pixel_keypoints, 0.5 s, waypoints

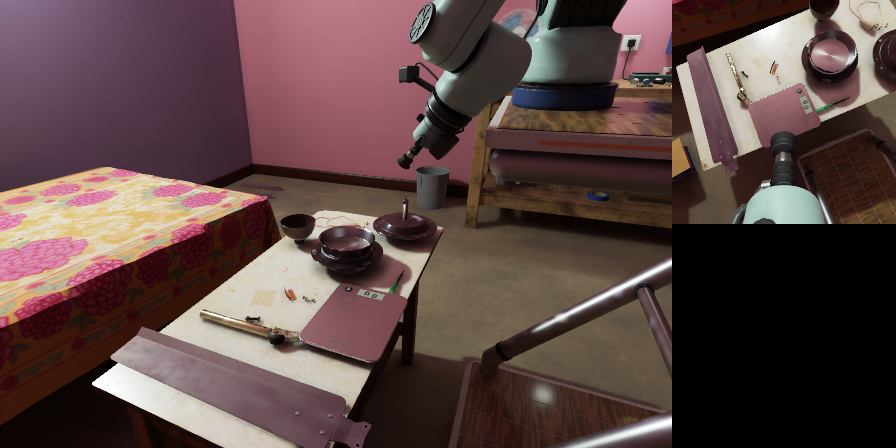R 112 -100 642, -44 57 69, 59 -39 70, 40. Camera 525, -3 -91 -40

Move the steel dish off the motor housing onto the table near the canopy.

R564339612520428590530407590
